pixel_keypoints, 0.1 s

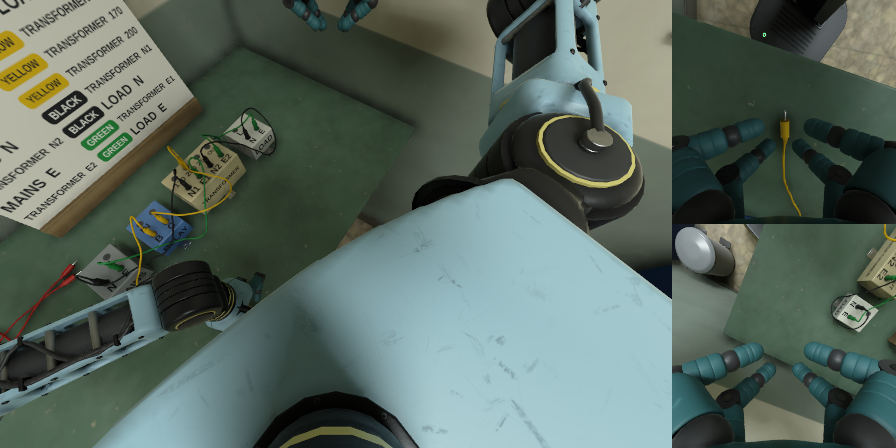R -7 -330 426, 0 38 93, -100 -5 2, 33, tips 19 -24 109, 19 24 109, -19 17 131, -19 -17 131. L -186 173 523, 0 38 93, -28 89 -36, 32, tips 19 24 109, 19 -24 109, -19 -17 131, -19 17 131. Base. Head -40 68. Camera 594, 0 -38 -93

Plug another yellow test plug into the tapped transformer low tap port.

R493098500i500500500m500500500r500500500 L399620556415643547423612542t500500500i500500500m500500500 B500500500
